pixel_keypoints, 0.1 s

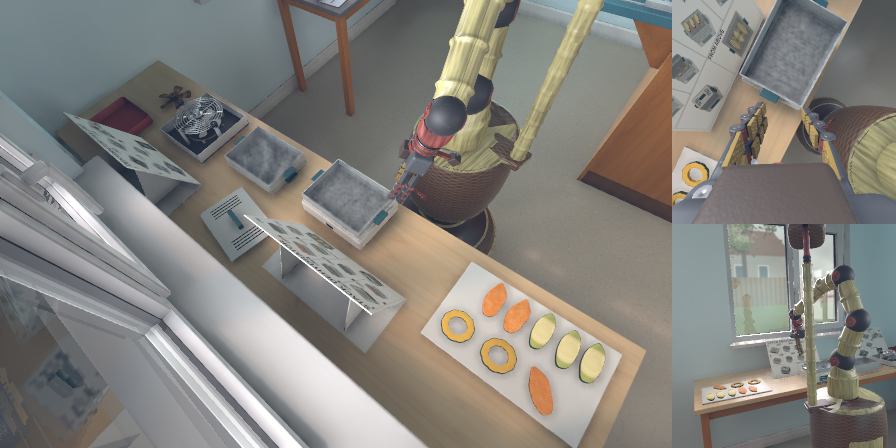R 173 -108 999, -19 41 89, 20 -87 45, 57. Base. Camera 1780, -11 -50 -86

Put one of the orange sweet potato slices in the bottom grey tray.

R594417471578477468575440472
